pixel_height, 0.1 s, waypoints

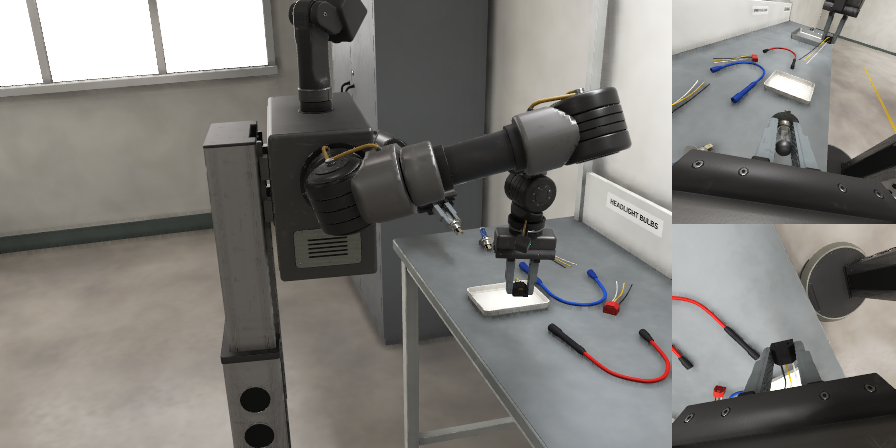R 336 619 1180, -3 100 3, -99 -4 11, 30. L 274 652 1631, 38 42 -83, -91 1 -41, 18. Base. Camera 763, -2 37 93, 100 5 0

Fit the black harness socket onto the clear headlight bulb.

R521277150501547504470 L460221126500500500482 B500500500
